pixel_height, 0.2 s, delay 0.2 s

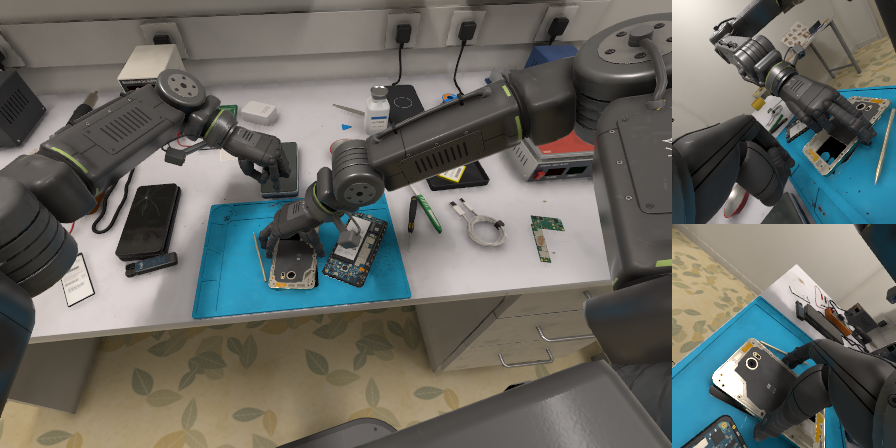R -71 478 309, -1 100 -1, -100 -1 4, 79, tips 13 -6 105, 20 84 106, 6 87 105, -9 36 47, -18 35 43. L -106 420 409, 27 96 -6, -94 27 21, 0, tips 17 -37 67, 15 -41 105, 5 -36 62, -8 -34 55, -18 -32 50. Base. Head -17 52. Camera 492, 0 79 61, 100 0 0

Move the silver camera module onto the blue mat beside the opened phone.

R293244035500500500501t500498500i500501500m500499500r500500503l500500502 L276186072t500500500i500500500m500500500r500500500l499500501 B500500500 E499500
